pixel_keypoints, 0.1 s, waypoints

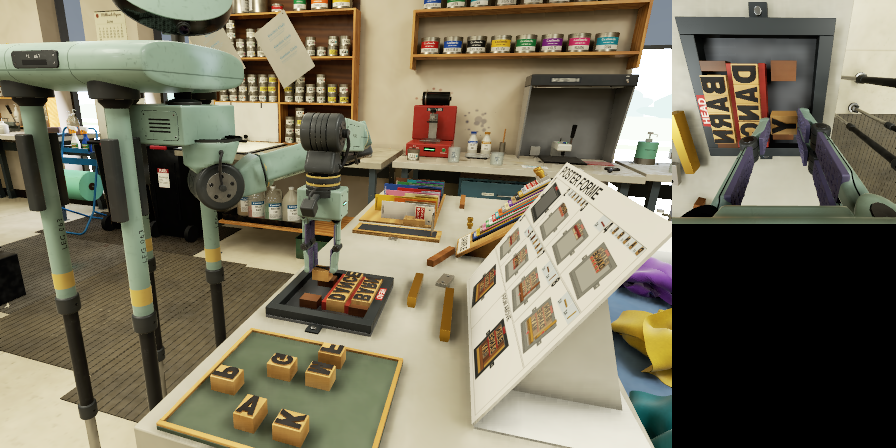R -26 73 804, -2 96 29, -95 -11 29, 33. Base. Camera 365, 2 -96 -29

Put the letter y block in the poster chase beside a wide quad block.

R486481509498572509474567506 B500500500
